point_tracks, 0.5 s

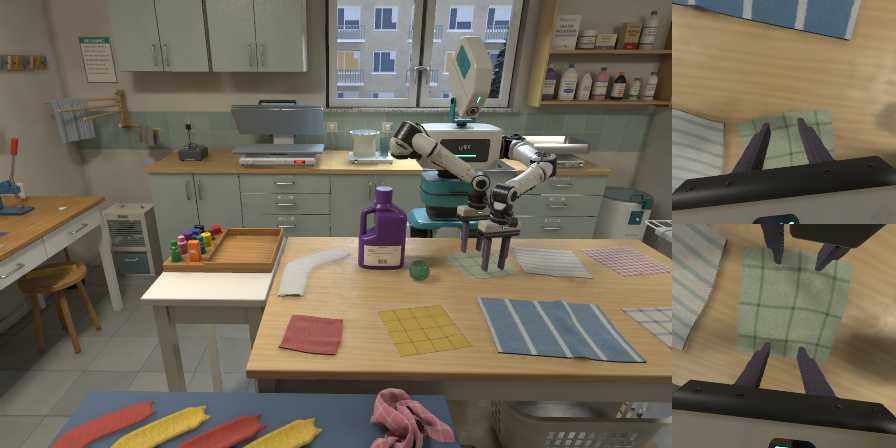R 508 91 1533, 0 93 37, -98 7 -19, 50. L 537 145 1396, 0 93 37, -98 8 -19, 51. Base. Camera 681, 0 -93 -37
0: (474.2, 217.3, 1.489)
1: (478.6, 246.3, 1.540)
2: (461.6, 247.9, 1.526)
10: (497.0, 233.0, 1.352)
11: (482.5, 266.3, 1.389)
12: (501.2, 264.3, 1.402)
base: (0.000, 0.000, 0.000)

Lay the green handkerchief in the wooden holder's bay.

0: (473.9, 218.6, 1.491)
1: (478.4, 247.6, 1.542)
2: (461.3, 249.2, 1.528)
10: (496.5, 234.5, 1.353)
11: (482.0, 267.7, 1.391)
12: (500.7, 265.7, 1.404)
